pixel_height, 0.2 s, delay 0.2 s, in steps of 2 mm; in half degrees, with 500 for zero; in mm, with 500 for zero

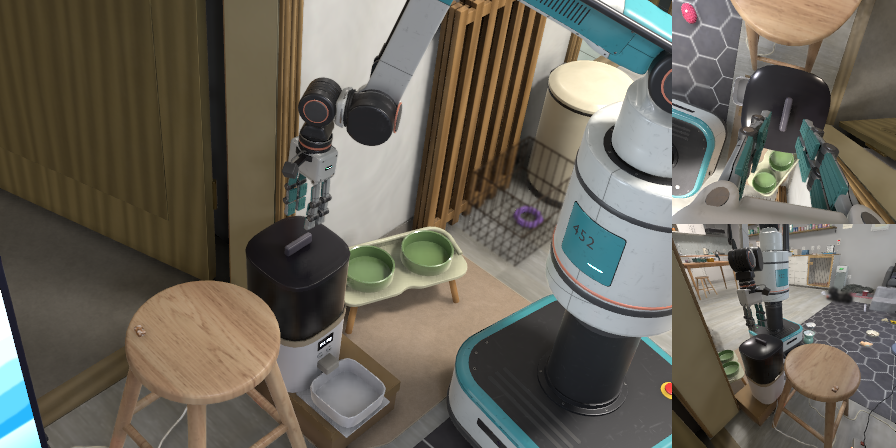R 11 1291 1441, -8 99 -8, -70 0 71, 45. Camera 1851, 4 68 74, 100 -6 0

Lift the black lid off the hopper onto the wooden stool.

R302220265500499501500
